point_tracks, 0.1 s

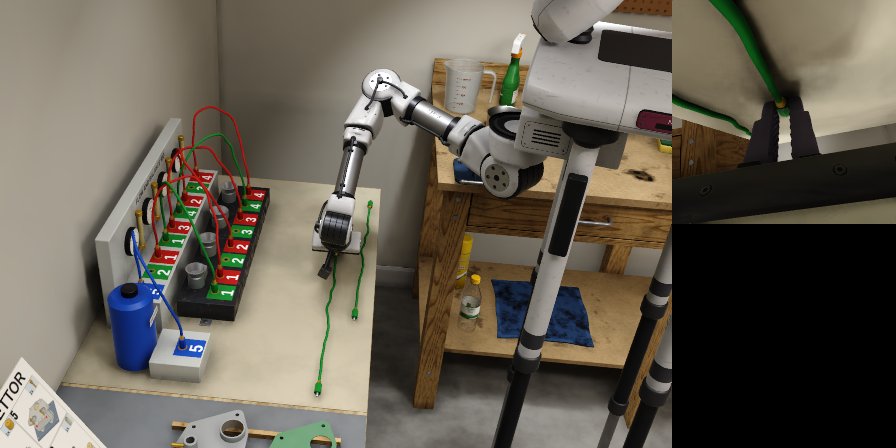R 2 64 1854, 1 24 97, -100 -9 3, 12. Base. Camera 1087, 5 -83 -55
0: (335.3, 238.2, 1.738)
1: (342.3, 249.5, 1.854)
2: (329.5, 248.4, 1.855)
base: (0.000, 0.000, 0.000)

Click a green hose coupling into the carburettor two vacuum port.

0: (334.5, 232.9, 1.726)
1: (340.2, 245.2, 1.842)
2: (332.0, 244.3, 1.843)
